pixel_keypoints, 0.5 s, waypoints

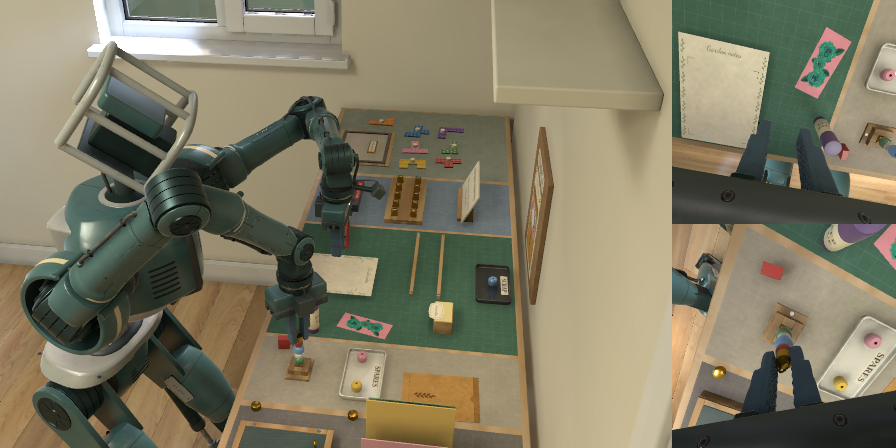R -74 216 1527, 1 84 53, 87 -28 41, 15. L 4 47 1659, 1 84 54, -18 53 -83, 27. Base. Camera 1104, -2 -84 -54

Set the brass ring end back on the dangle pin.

R459589500450664502474660497 B500500500
